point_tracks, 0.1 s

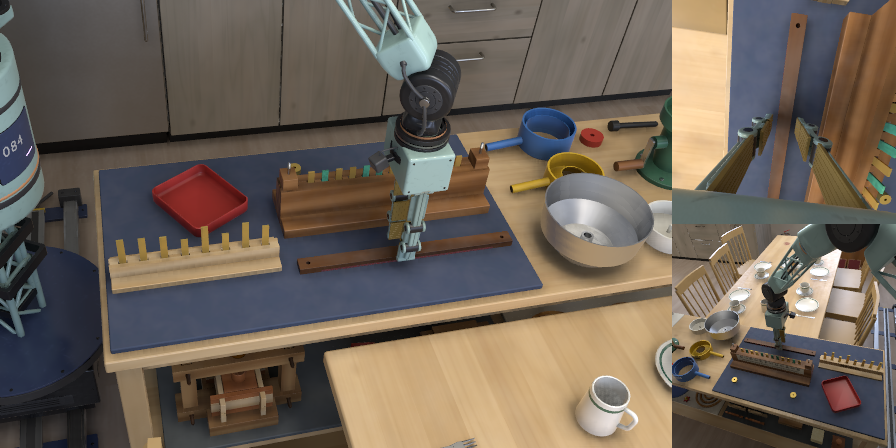R 122 27 1458, -7 72 69, -25 -69 68, 46. Base. Camera 1081, 8 -72 -69
0: (410.1, 189.1, 1.375)
1: (406.6, 250.3, 1.436)
2: (395.7, 225.3, 1.481)
base: (0.000, 0.000, 0.000)

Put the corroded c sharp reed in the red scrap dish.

0: (414.4, 166.2, 1.339)
1: (408.2, 224.6, 1.409)
2: (401.7, 210.2, 1.435)
